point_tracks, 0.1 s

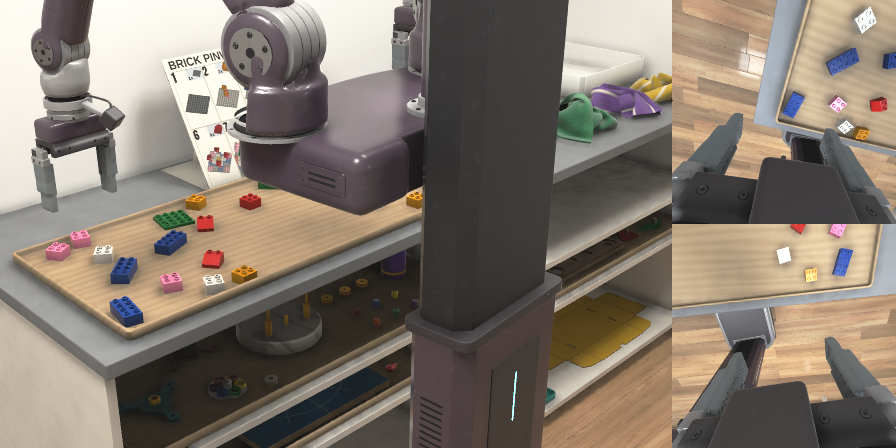R 151 -275 1687, 1 92 40, 67 -31 68, 94. L -390 -48 1412, 1 92 40, 67 -30 68, 94. Base. Camera 742, -1 -92 -40
0: (419.7, 5.3, 1.639)
1: (398.6, 78.2, 1.649)
2: (436.8, 66.0, 1.726)
10: (68.9, 115.8, 1.364)
11: (110.2, 181.4, 1.451)
12: (45.9, 202.6, 1.374)
base: (0.000, 0.000, 0.000)

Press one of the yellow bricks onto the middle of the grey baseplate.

0: (420.4, 5.2, 1.638)
1: (399.0, 78.1, 1.648)
2: (437.3, 65.9, 1.725)
10: (69.3, 115.7, 1.363)
11: (110.4, 181.4, 1.450)
12: (46.1, 202.5, 1.373)
base: (-0.008, -0.008, 0.057)
